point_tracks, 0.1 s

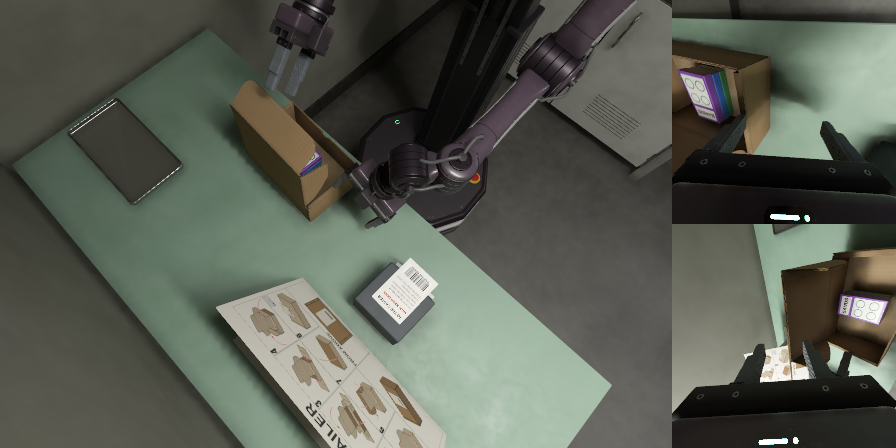R -95 -244 741, -42 83 36, 47 -13 87, 50. L 40 -44 899, -41 25 88, 62 78 6, 101. Base. Camera 902, 1 -34 -94
0: (308.1, 16.2, 0.698)
1: (269.1, 81.6, 0.710)
2: (292.2, 87.7, 0.772)
10: (381.8, 183.8, 0.793)
11: (371.0, 224.5, 0.903)
12: (336.1, 180.4, 0.895)
base: (0.000, 0.000, 0.000)

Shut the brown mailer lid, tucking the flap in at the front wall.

0: (303.5, 12.9, 0.678)
1: (265.2, 81.9, 0.699)
2: (290.4, 85.5, 0.758)
10: (380.0, 184.6, 0.802)
11: (371.9, 225.9, 0.910)
12: (336.5, 183.2, 0.907)
base: (0.000, 0.000, -0.001)
